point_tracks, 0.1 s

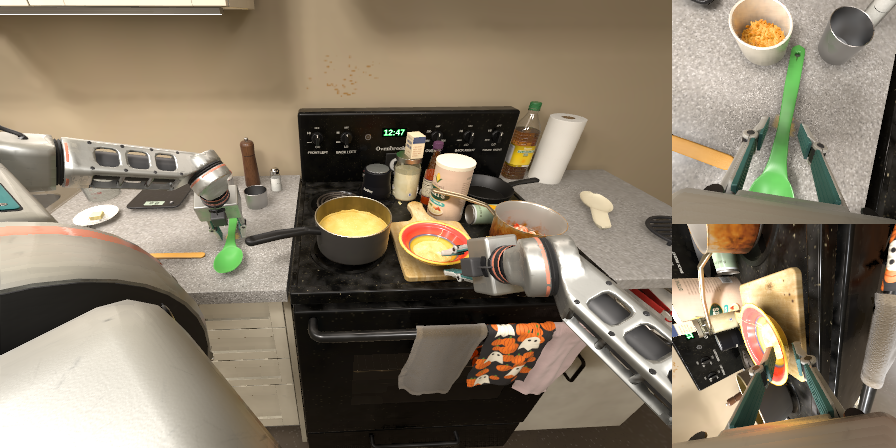R 258 86 692, -14 10 98, 12 99 -9, 31. L -293 24 863, -10 49 87, 98 -12 18, 51. Camera 519, 0 -83 -56
0: (483.4, 262.8, 0.574)
1: (448.7, 250.3, 0.694)
2: (452.1, 272.9, 0.690)
10: (220.3, 208.7, 0.760)
11: (243.0, 230.0, 0.870)
12: (216.7, 233.2, 0.857)

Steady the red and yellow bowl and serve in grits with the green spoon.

0: (483.4, 262.9, 0.574)
1: (449.8, 257.2, 0.693)
2: (451.2, 266.1, 0.691)
10: (220.5, 209.1, 0.760)
11: (241.2, 230.6, 0.869)
12: (218.7, 233.3, 0.858)
